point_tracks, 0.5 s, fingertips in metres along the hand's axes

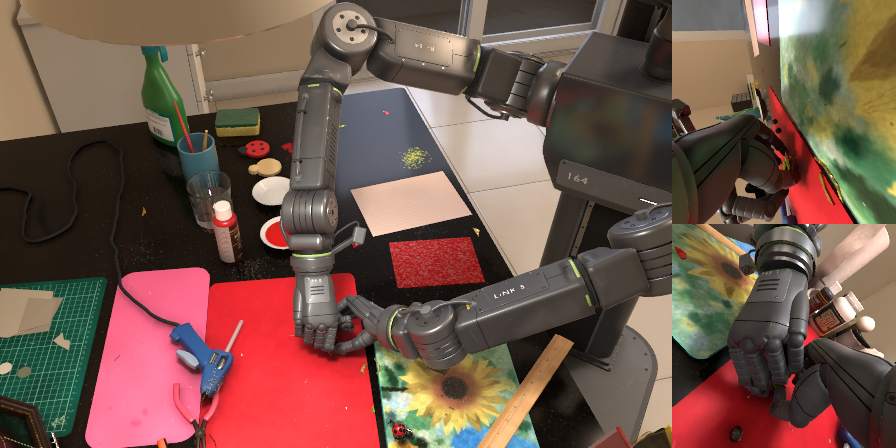R -21 177 963, -7 74 67, 17 67 -72, 5, tips 14 27 91, 15 53 92, 5 37 62, -8 34 55, -18 33 50. L -4 179 966, -77 52 36, 12 68 -72, 12, tips 13 -22 105, 13 -57 105, 5 -37 61, -8 -34 54, -17 -33 49. Camera 1564, -2 -73 -68
0: (325.7, 285.5, 0.883)
1: (320.0, 331.0, 0.972)
2: (322.4, 344.2, 0.954)
3 thumb: (0.014, 0.027, 0.091)
4 index: (0.015, 0.053, 0.092)
5 middle: (0.005, 0.037, 0.062)
6 ring: (-0.008, 0.034, 0.055)
7 little: (-0.018, 0.033, 0.050)
10: (394.9, 301.3, 0.922)
11: (333.8, 346.4, 0.954)
12: (331.4, 329.7, 0.977)
13 thumb: (0.013, -0.022, 0.105)
14 index: (0.013, -0.057, 0.105)
15 middle: (0.005, -0.037, 0.061)
16 ring: (-0.008, -0.034, 0.054)
17 little: (-0.017, -0.033, 0.049)

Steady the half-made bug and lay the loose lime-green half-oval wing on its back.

0: (323.0, 282.0, 0.876)
1: (317.5, 328.1, 0.966)
2: (319.9, 341.3, 0.948)
7 little: (-0.018, 0.033, 0.049)
10: (395.3, 300.7, 0.921)
11: (334.1, 345.7, 0.954)
12: (331.8, 329.4, 0.976)
17 little: (-0.017, -0.033, 0.048)
